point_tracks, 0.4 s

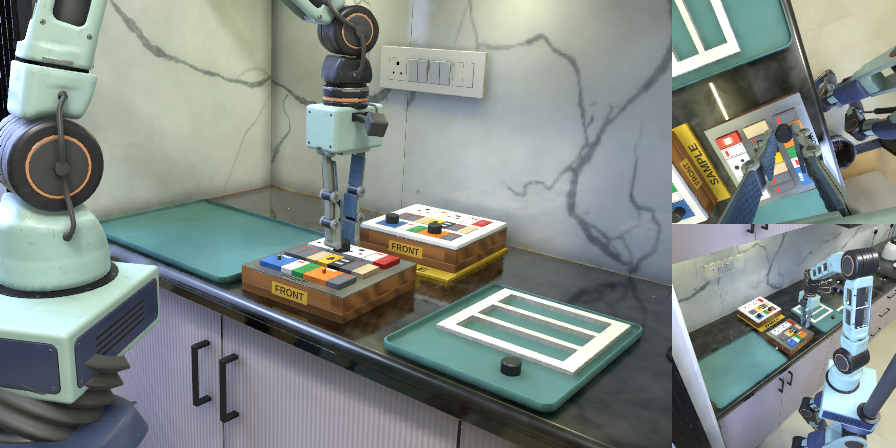R 9 10 1038, -2 96 28, -71 18 -68, 23. Base. Camera 421, 3 -96 -28
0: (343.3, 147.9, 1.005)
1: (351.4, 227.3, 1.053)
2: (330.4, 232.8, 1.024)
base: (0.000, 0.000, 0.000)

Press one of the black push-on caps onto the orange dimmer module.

0: (326.1, 146.1, 1.015)
1: (331.2, 225.1, 1.061)
2: (316.6, 229.9, 1.036)
